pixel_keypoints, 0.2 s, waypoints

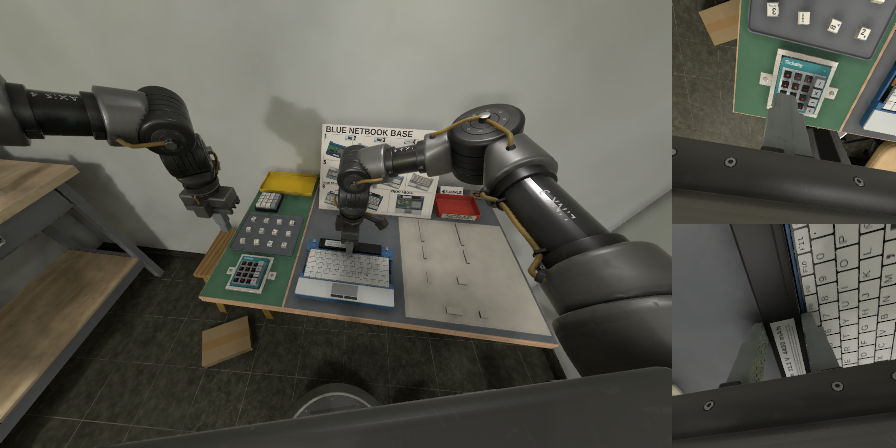R 45 64 709, 0 66 75, -15 74 -66, 34. L -291 6 590, 0 67 74, 99 10 -9, 0. Base. Camera 608, 0 -67 -74

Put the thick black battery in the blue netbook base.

R515490500514517506512542492 L370449499394502499384501500 B500500500
